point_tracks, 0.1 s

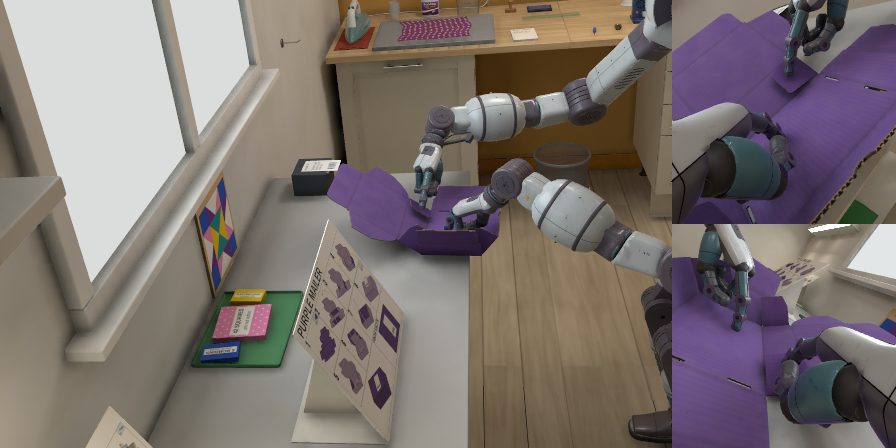R 264 -68 2349, -6 98 19, -46 14 -87, 0, tips 44 96 118, 40 136 150, 7 50 80. L 361 47 2131, 9 86 51, 85 19 -48, 0, tips 45 -96 117, 40 -137 149, 7 -50 80. Base. Camera 1941, -11 -87 -48
0: (428.5, 159.0, 2.326)
1: (426.5, 199.5, 2.358)
2: (424.0, 200.3, 2.340)
3: (0.044, 0.096, 0.118)
4: (0.040, 0.136, 0.150)
5: (0.007, 0.050, 0.080)
10: (471.0, 201.5, 2.070)
11: (474.9, 241.6, 2.126)
12: (467.8, 240.0, 2.136)
13: (0.045, -0.096, 0.117)
14: (0.040, -0.137, 0.149)
15: (0.007, -0.050, 0.080)
base: (0.000, 0.000, 0.000)

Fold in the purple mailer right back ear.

0: (433.2, 149.4, 2.345)
1: (431.2, 189.6, 2.377)
2: (428.7, 190.4, 2.360)
3: (0.044, 0.095, 0.118)
4: (0.040, 0.135, 0.150)
10: (469.4, 204.8, 2.077)
11: (475.7, 245.2, 2.129)
12: (468.6, 244.1, 2.139)
13: (0.045, -0.096, 0.118)
14: (0.039, -0.125, 0.152)
